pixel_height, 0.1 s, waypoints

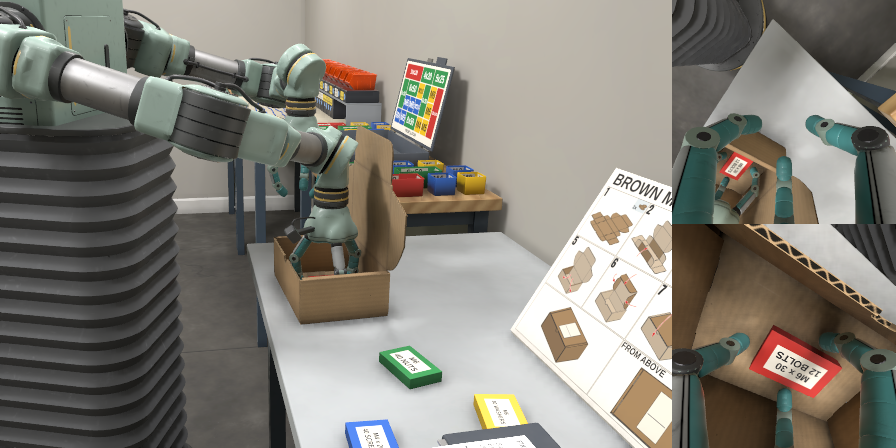R -2 457 1128, 0 100 0, -27 0 96, 80, tips 0 -48 146, 42 24 147, -41 24 147. L -66 334 1343, 0 100 0, 15 0 99, 52, tips 0 34 146, 29 -17 147, -30 -17 146. Base. Camera 478, 1 29 96, 100 -2 0

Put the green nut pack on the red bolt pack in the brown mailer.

R328266056500500500502t500500500i501500500m499500500 L299187144500499500499t500500500i501500500m499500500 B500500499
